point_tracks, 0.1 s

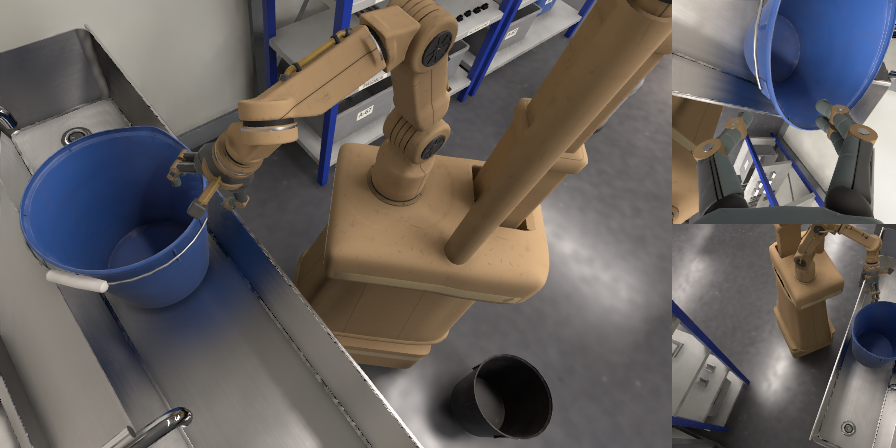R -200 -51 626, -56 27 78, -77 -53 -37, 65, tips 0 -40 122, 10 38 123, -10 40 123. Camera 1528, 10 -50 -86
0: (231.6, 158.5, 0.533)
1: (226.8, 204.9, 0.642)
2: (177.3, 173.6, 0.611)
3: (0.000, -0.040, 0.122)
4: (0.010, 0.038, 0.123)
5: (-0.010, 0.040, 0.123)

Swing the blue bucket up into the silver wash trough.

0: (241.4, 137.8, 0.509)
1: (234.6, 189.2, 0.619)
2: (184.0, 156.2, 0.588)
4: (0.010, 0.039, 0.123)
5: (-0.010, 0.038, 0.123)
